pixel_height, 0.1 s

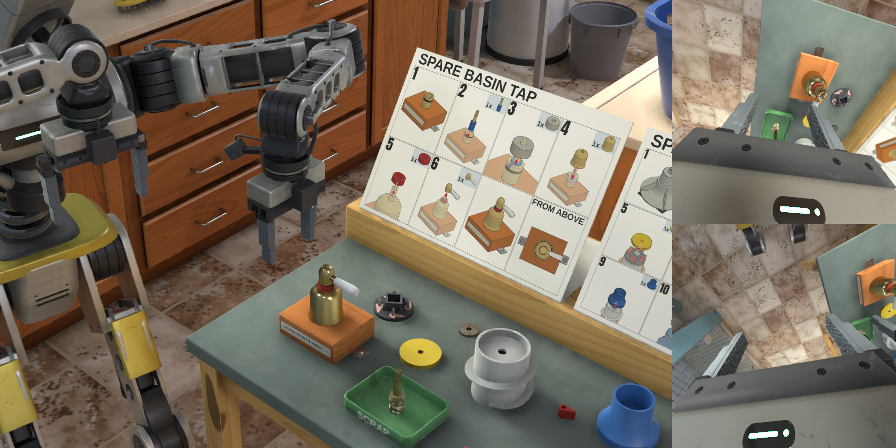R -314 711 1146, 0 100 0, 82 0 57, 110. L -70 832 1224, 0 100 0, 68 0 74, 70. Base. Camera 1052, 0 55 84, 100 0 0

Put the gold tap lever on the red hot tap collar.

R099199341 L283243222500500500500
